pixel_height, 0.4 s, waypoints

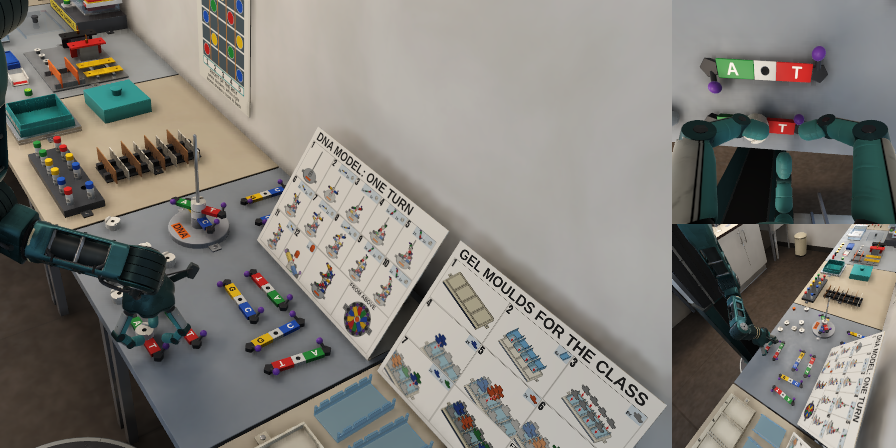R -261 983 887, 0 100 -1, 20 -1 -98, 37, tips 0 -27 136, 23 13 136, -23 13 136. Base. Camera 1016, 5 61 79, 100 -8 0

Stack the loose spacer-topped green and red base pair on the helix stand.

R159347026501529500499t500501501i500500501m500500501 B500500500
